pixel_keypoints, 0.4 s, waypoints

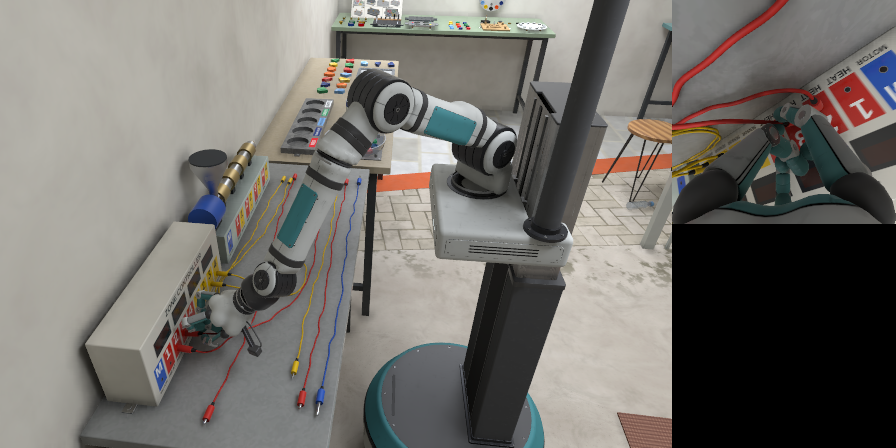R -301 246 1110, -71 53 47, -70 -64 -32, 38, tips 0 28 100, 3 -10 144, 16 22 107, -17 21 107, -12 5 143. Base. Camera 872, 0 -83 -56

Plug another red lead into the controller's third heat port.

R399624500378673500356648499t500500500i517504503m500500500r500501500l490490502 B500500500
